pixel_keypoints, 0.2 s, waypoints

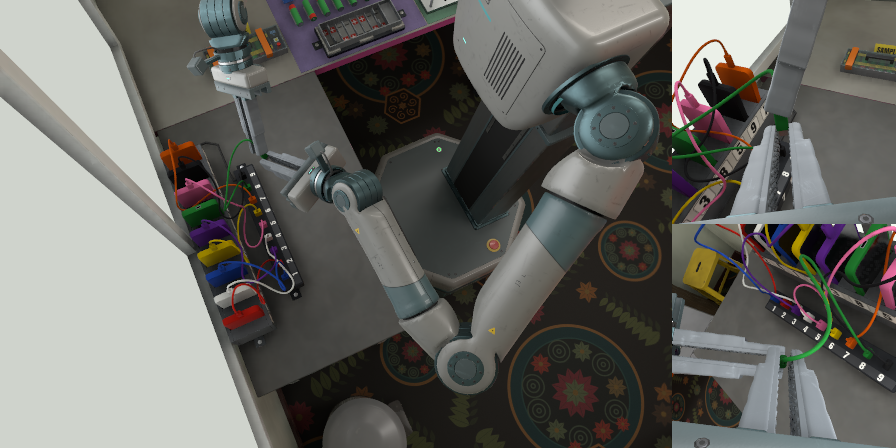R -159 -157 1067, 16 83 53, -65 -31 69, 10. L -137 -131 1085, -67 -30 68, 59 -77 24, 11. Base. Camera 1226, 0 -29 -96

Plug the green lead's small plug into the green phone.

R408300500425386503420383497 L470425500436400499431410501 B500500500
